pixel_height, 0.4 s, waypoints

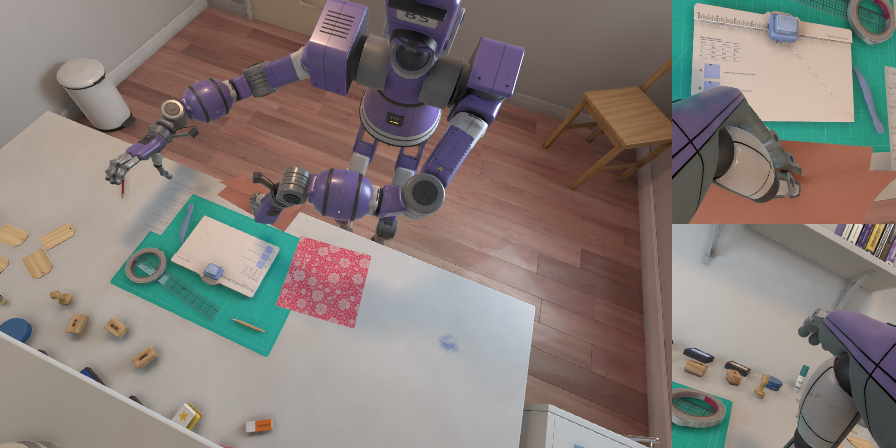R -492 809 554, -15 72 -68, -42 -67 -61, 96, tips 15 -36 106, 21 129 107, 4 130 108, -12 131 104. L -178 809 511, -46 53 71, 22 -71 67, 0, tips 14 -37 126, 22 -48 125, 4 -49 126, -13 -47 122. Camera 944, 6 88 48, 100 -7 0

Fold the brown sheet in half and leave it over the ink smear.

R144183135t500500500i500500500r500500500 L269206166500480500500t502486496i499506498m501504498r500500500
